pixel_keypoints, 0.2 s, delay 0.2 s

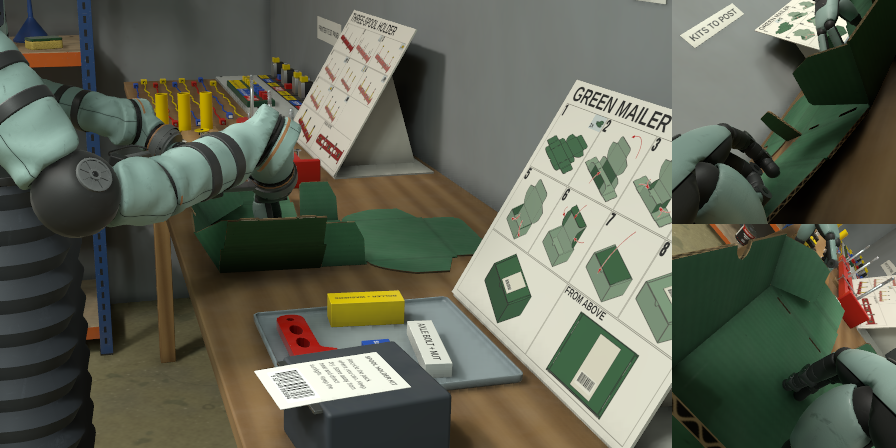R -87 33 1401, 11 94 32, -8 -31 95, 81, tips 12 -11 103, 16 85 105, 2 86 104. L -193 -40 1631, 42 90 10, -81 33 48, 27, tips 12 -12 90, 13 -68 91, 5 -37 62. Base. Camera 446, 0 -96 -29

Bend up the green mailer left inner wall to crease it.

R427425505438566503436534500t501502501i501502500m501502501 L349365502369473502394457501t501501500i500500500m500500500 B500500500
